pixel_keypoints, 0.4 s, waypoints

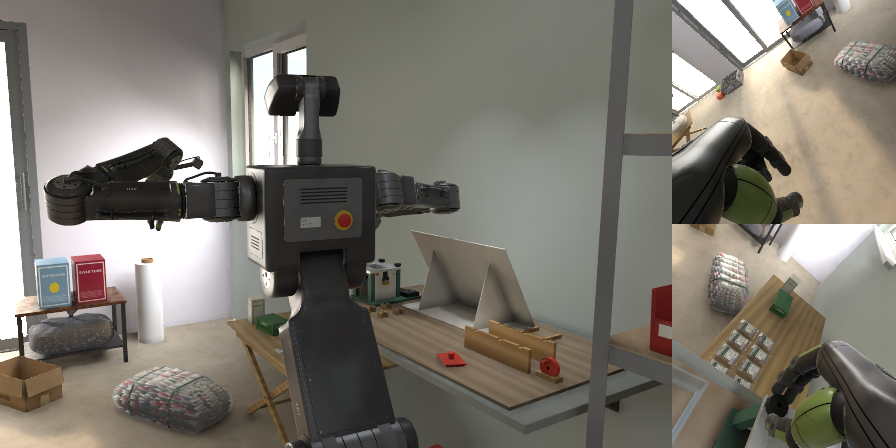R 73 135 2073, 1 99 12, -51 -10 85, 17, tips 16 32 125, 23 65 125, 7 63 125, -10 43 56, -22 42 51. L -493 3 1552, -1 99 14, 70 10 -70, 9, tips 15 -29 124, 15 -64 125, 7 -44 74, -10 -40 66, -22 -39 60. Base. Camera 571, 0 -99 -14

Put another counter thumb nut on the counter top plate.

R519505500523556497515552503t500491500i500508500m500508500r500499501l500499503 L318434500321501502318499498t500500500i500500500m500500500r500500500l500499499 B500500500
